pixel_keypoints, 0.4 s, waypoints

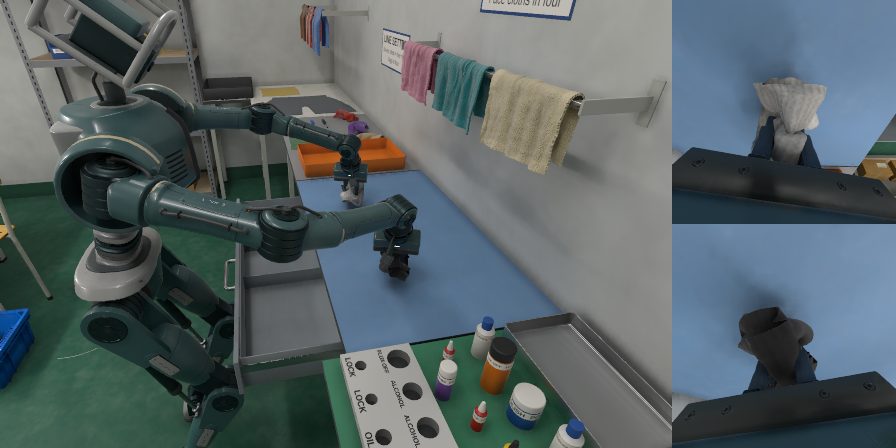R 156 99 1028, 6 61 79, -98 -10 15, 23. L 56 -116 1378, 6 61 79, -99 -8 14, 24. Base. Camera 1472, 0 -86 -52

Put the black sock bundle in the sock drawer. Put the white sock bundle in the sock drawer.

R555509503559550504546548502 L511412498507448498517449499 B500500500
